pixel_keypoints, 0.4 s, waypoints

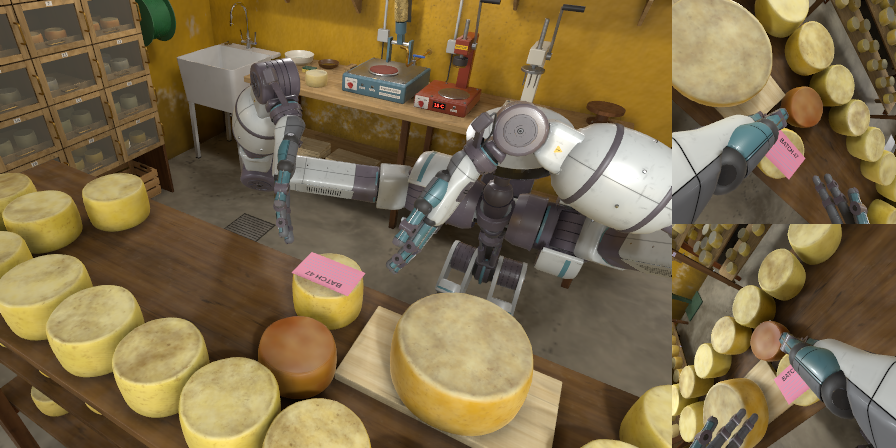R -11 -68 848, 81 55 -20, -53 83 15, 36, tips 73 128 92, 38 178 119, 6 189 126. L 84 -48 804, -88 -6 48, 1 -100 -9, 35, tips 72 -128 92, 38 -177 119, 6 -190 126. Camera 694, 4 -81 -58

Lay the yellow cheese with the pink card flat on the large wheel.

R441408527495442527481474527t500500500i500499500m500500500 L596475532534450530533489530t500500500i500500501m500501500
